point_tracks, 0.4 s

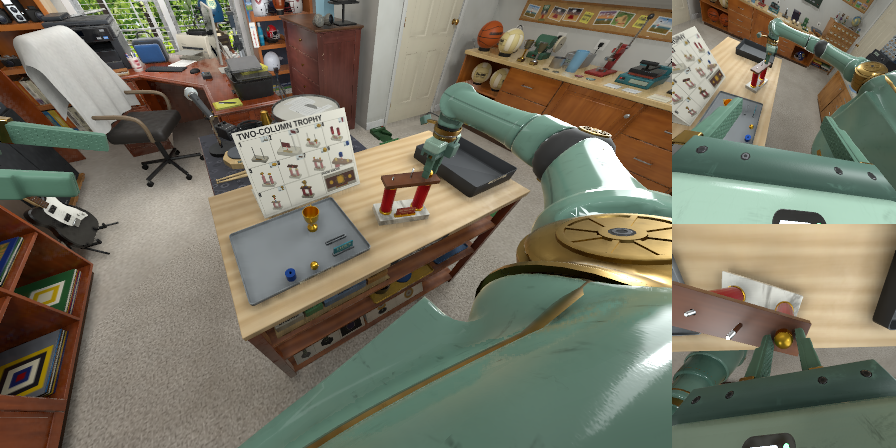R 301 -167 718, -2 65 76, 77 -48 42, 32. L -268 -68 233, 85 -5 53, 47 56 -69, 110. Camera 619, 0 -65 -76
0: (443.2, 135.6, 0.627)
1: (424.0, 174.0, 0.707)
2: (433.6, 167.9, 0.729)
10: (-154.6, 142.1, 0.169)
11: (51.8, 185.8, 0.188)
12: (94.0, 139.2, 0.278)

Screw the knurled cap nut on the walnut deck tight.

0: (443.1, 135.5, 0.627)
1: (424.6, 173.6, 0.709)
2: (432.9, 168.4, 0.728)
10: (-154.8, 142.2, 0.169)
11: (51.6, 185.8, 0.188)
12: (93.9, 139.3, 0.278)
